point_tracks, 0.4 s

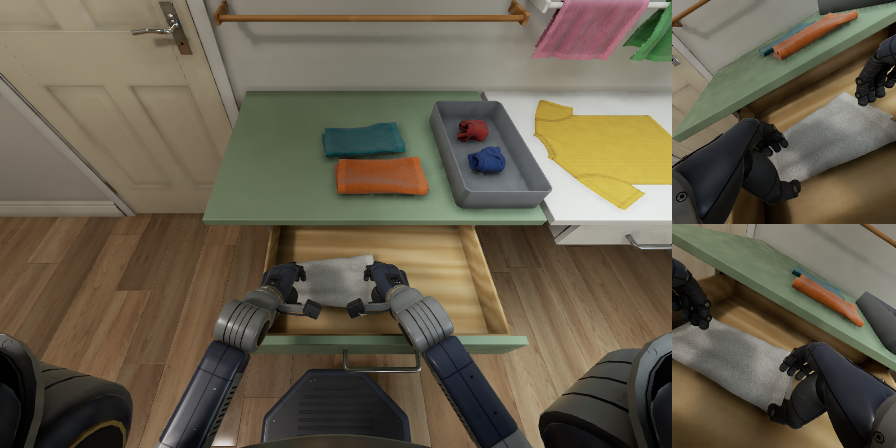R 83 161 665, -20 50 84, 0 -86 51, 51, tips 15 14 124, 21 80 125, 4 81 125, -13 81 122, -27 83 109. L -88 162 664, 21 49 84, 0 86 -50, 52, tips 15 -14 125, 21 -80 125, 4 -81 125, -12 -81 122, -27 -83 109. Base. Head 0 55. Camera 1381, 0 -57 -82
0: (387.2, 272.4, 0.564)
1: (370.2, 304.6, 0.647)
2: (368.3, 275.5, 0.683)
3: (0.015, 0.014, 0.124)
4: (0.021, 0.080, 0.125)
5: (0.004, 0.081, 0.125)
6: (-0.013, 0.081, 0.122)
7: (-0.027, 0.083, 0.109)
10: (279.6, 273.2, 0.563)
11: (297.6, 305.1, 0.646)
12: (299.5, 275.8, 0.682)
13: (0.015, -0.014, 0.125)
14: (0.021, -0.080, 0.125)
15: (0.004, -0.081, 0.125)
16: (-0.012, -0.081, 0.122)
17: (-0.027, -0.083, 0.109)
base: (0.000, 0.000, 0.000)
head: (0.000, 0.961)

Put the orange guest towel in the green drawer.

0: (389.5, 261.3, 0.539)
1: (371.6, 297.0, 0.621)
2: (369.5, 266.0, 0.659)
3: (0.015, 0.012, 0.124)
4: (0.021, 0.081, 0.125)
5: (0.004, 0.081, 0.126)
6: (-0.013, 0.083, 0.122)
10: (277.0, 262.1, 0.539)
11: (295.9, 297.4, 0.621)
12: (298.0, 266.2, 0.659)
13: (0.015, -0.011, 0.125)
14: (0.021, -0.082, 0.125)
15: (0.004, -0.082, 0.125)
16: (-0.013, -0.083, 0.122)
